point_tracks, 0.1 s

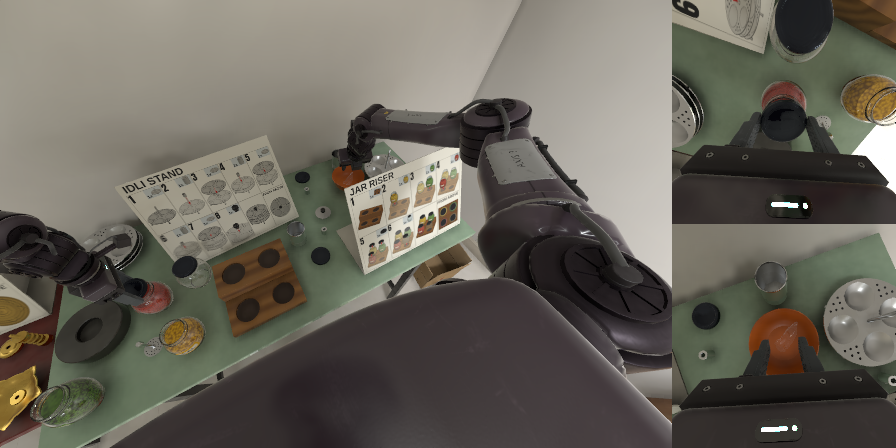R 54 -221 857, -10 11 99, 98 -18 12, 40. L -525 170 574, 0 55 83, 70 60 -39, 65. Base. Head -27 56. Camera 1475, 0 -56 -83
0: (355.0, 152.0, 0.739)
1: (341.3, 166.4, 0.854)
2: (356.6, 164.1, 0.861)
10: (87.3, 272.0, 0.474)
11: (136.1, 301.7, 0.557)
12: (124.8, 277.9, 0.591)
base: (0.000, 0.000, 0.000)
head: (-0.473, 0.976)

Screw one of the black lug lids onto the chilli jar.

0: (355.1, 152.0, 0.739)
1: (341.4, 166.5, 0.854)
2: (356.7, 164.1, 0.861)
10: (87.8, 271.4, 0.475)
11: (141.6, 294.6, 0.567)
12: (119.9, 283.5, 0.582)
